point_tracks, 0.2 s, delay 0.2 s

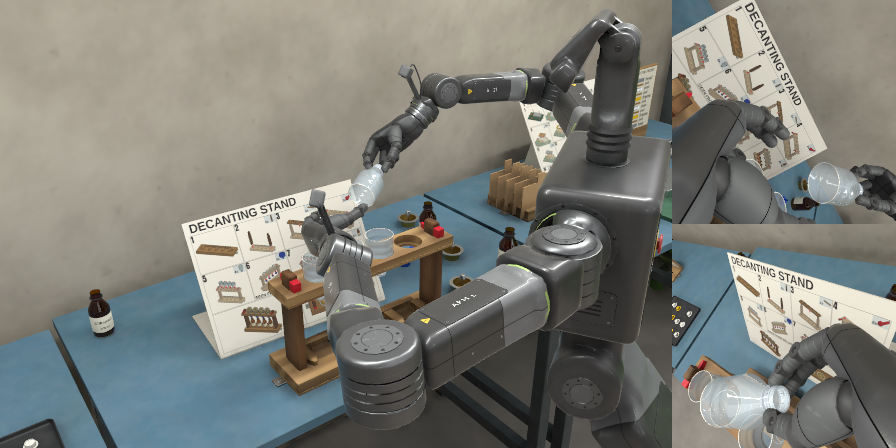R 90 -117 1429, -25 84 -48, -76 14 64, 16, tips 15 30 124, 24 62 125, 6 61 126, -10 43 56, -22 42 51. L 8 -19 1254, 44 -42 79, 81 -18 -55, 78, tips 15 0 124, 23 -93 126, 6 -94 126, -10 -40 66, -22 -39 60. Base. Camera 910, -4 -89 -45
0: (389.4, 123.5, 1.486)
1: (384.5, 165.9, 1.417)
2: (370.7, 169.2, 1.440)
3: (0.015, 0.030, 0.124)
4: (0.024, 0.062, 0.125)
5: (0.006, 0.061, 0.126)
6: (-0.010, 0.043, 0.056)
7: (-0.022, 0.042, 0.051)
10: (308.7, 241.4, 1.159)
11: (361.6, 207.4, 1.227)
12: (318.2, 217.4, 1.281)
13: (0.015, 0.000, 0.124)
14: (0.023, -0.093, 0.126)
15: (0.006, -0.094, 0.126)
16: (-0.010, -0.040, 0.066)
17: (-0.022, -0.039, 0.060)
base: (0.000, 0.000, 0.000)

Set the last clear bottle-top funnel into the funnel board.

0: (382.1, 144.1, 1.434)
1: (372.2, 182.1, 1.353)
2: (363.3, 184.3, 1.365)
3: (0.016, 0.045, 0.119)
4: (0.023, 0.055, 0.123)
5: (0.006, 0.053, 0.122)
6: (-0.011, 0.043, 0.055)
10: (308.6, 241.5, 1.159)
11: (361.5, 207.5, 1.226)
12: (318.2, 217.5, 1.281)
17: (-0.021, -0.039, 0.060)
